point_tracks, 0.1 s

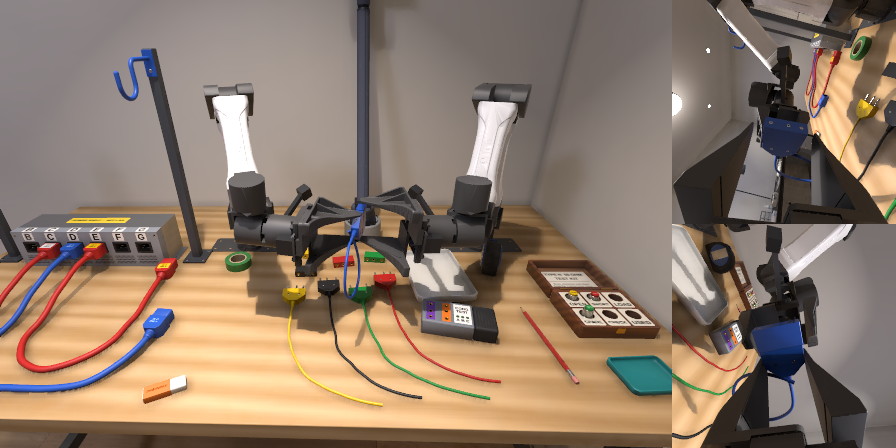R 32 4 618, 98 10 -16, 1 -87 -49, 47. L 53 -8 641, -100 0 -8, -4 88 47, 75. Camera 477, -2 -89 -46
0: (287.9, 218.6, 0.637)
1: (352.6, 241.4, 0.634)
2: (354.0, 208.4, 0.602)
10: (427.9, 218.6, 0.650)
11: (362.0, 240.9, 0.663)
12: (365.8, 194.8, 0.618)

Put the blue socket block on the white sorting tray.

0: (287.9, 218.5, 0.637)
1: (352.6, 239.1, 0.632)
2: (353.9, 211.1, 0.604)
10: (427.9, 218.6, 0.650)
11: (362.2, 238.0, 0.660)
12: (365.6, 198.2, 0.621)
